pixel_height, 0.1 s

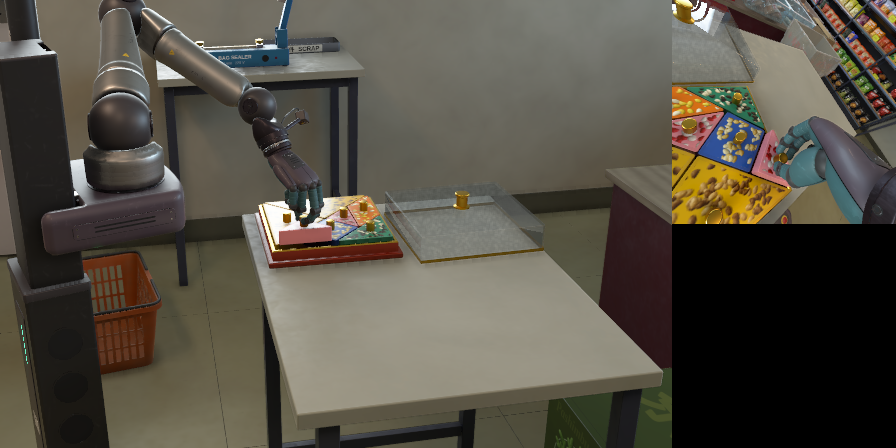R -69 700 1696, -3 100 3, 74 4 -67, 9, tips 15 37 124, 23 62 124, 4 61 121, -10 40 66, -21 39 60. Base. Camera 792, 0 39 92, 100 0 0

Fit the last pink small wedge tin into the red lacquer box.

R302218086500500500491t500513496i499495499m500494497r500500499l500499499 B500500500
